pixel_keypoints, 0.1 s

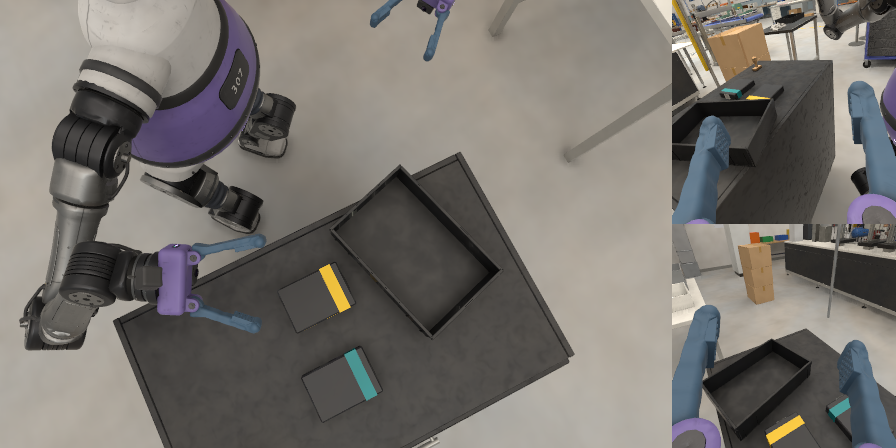R -109 79 633, 100 6 6, -7 99 14, 100. L 120 -339 851, -54 84 -8, -84 -54 3, 100. Camera 1025, 0 -17 -99

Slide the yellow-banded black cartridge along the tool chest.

hold
